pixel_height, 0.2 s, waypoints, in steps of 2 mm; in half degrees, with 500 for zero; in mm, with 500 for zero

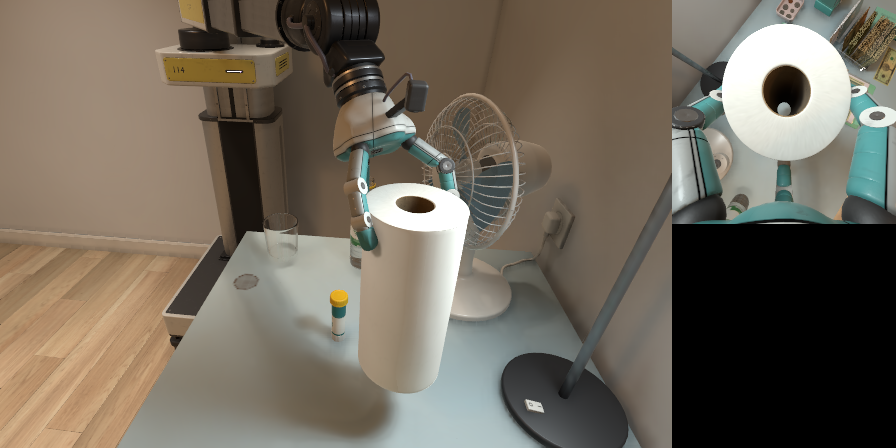R 73 223 363, 27 80 -53, -96 29 -6, 105, tips 0 -65 147, 60 35 148, -41 24 146. Camera 1279, 1 52 85, 100 -1 0

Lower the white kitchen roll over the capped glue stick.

R388218528500500500485t500504500i498495500m499500500
